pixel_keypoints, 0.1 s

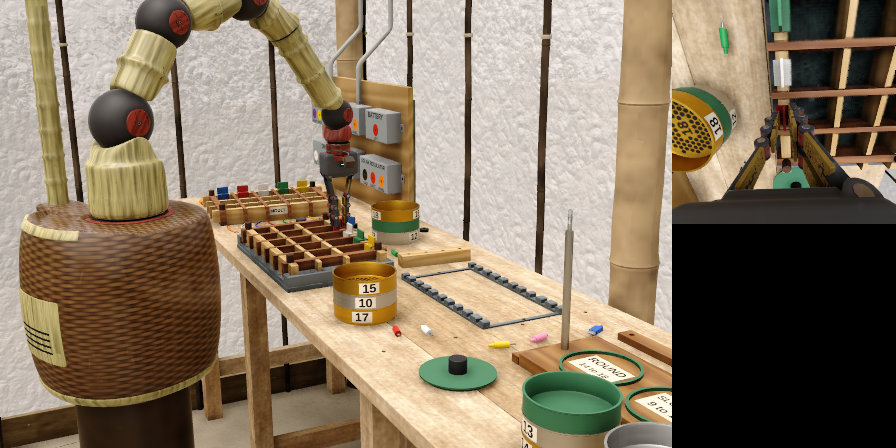R 10 -13 2170, 3 97 25, -92 12 -36, 15. Base. Camera 605, -3 -97 -25

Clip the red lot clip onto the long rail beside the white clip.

R502420499 B500500500
